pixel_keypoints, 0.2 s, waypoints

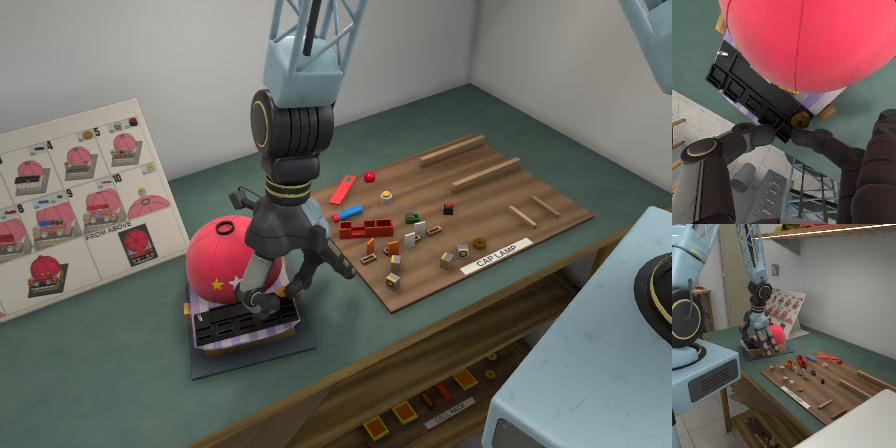R -80 115 778, -9 87 49, 63 -33 70, 18, tips 0 -23 158, 30 122 159, 0 19 157, -30 122 159. Camera 656, -6 -76 -64

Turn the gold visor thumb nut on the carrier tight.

R436529483422641482443622487t500500500i500503497m500503504r500503498
